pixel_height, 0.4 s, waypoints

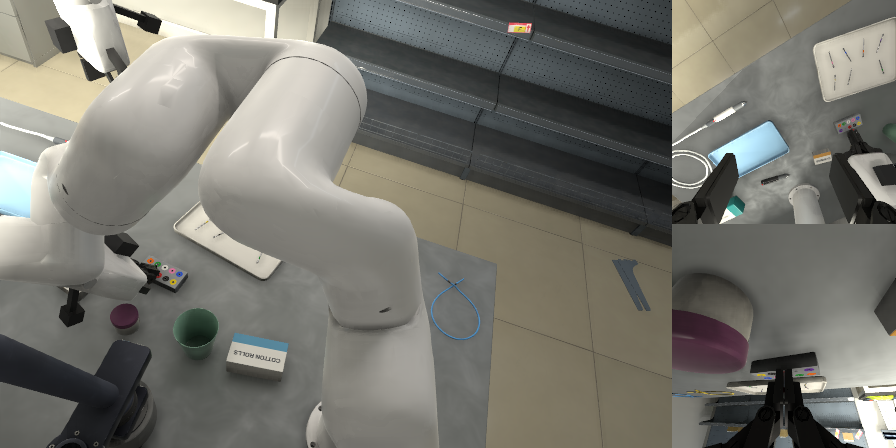R -210 702 454, 38 81 45, -75 -1 66, 1. L -297 494 681, 7 100 0, 70 -5 -72, 89. Camera 749, 13 75 65, 99 -17 0

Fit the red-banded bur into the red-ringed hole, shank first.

R143273046500500500514
